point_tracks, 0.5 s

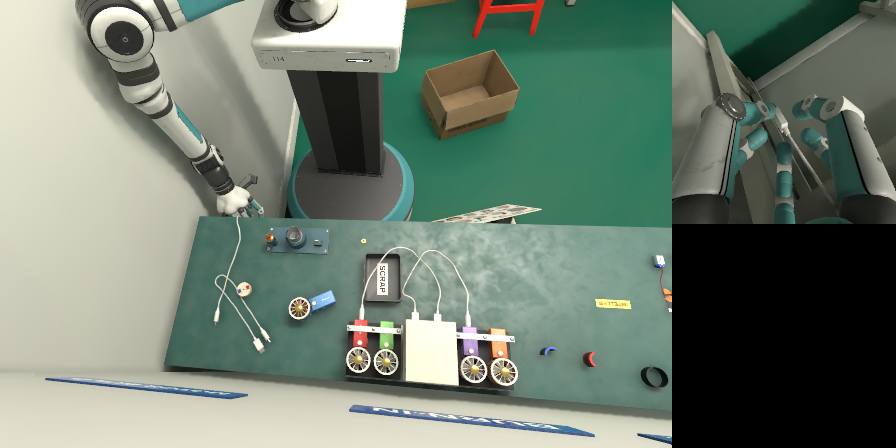R -272 12 1124, 33 75 57, -3 61 -79, 40, tips 0 -28 147, 26 -8 146, 16 22 146, -16 23 147, -26 -8 146. Base. Camera 1681, -13 -38 -92
0: (230.1, 196.7, 1.056)
1: (251.1, 221.1, 1.148)
2: (247.0, 232.8, 1.101)
3: (0.000, -0.028, 0.147)
4: (0.026, -0.008, 0.146)
5: (0.016, 0.022, 0.146)
6: (-0.016, 0.023, 0.147)
7: (-0.026, -0.008, 0.146)
base: (0.000, 0.000, 0.000)

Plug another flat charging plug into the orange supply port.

0: (230.0, 196.6, 1.055)
1: (250.7, 222.1, 1.143)
2: (247.4, 231.6, 1.104)
3: (0.000, -0.022, 0.147)
4: (0.022, -0.007, 0.146)
5: (0.013, 0.018, 0.146)
6: (-0.013, 0.019, 0.147)
7: (-0.022, -0.007, 0.146)
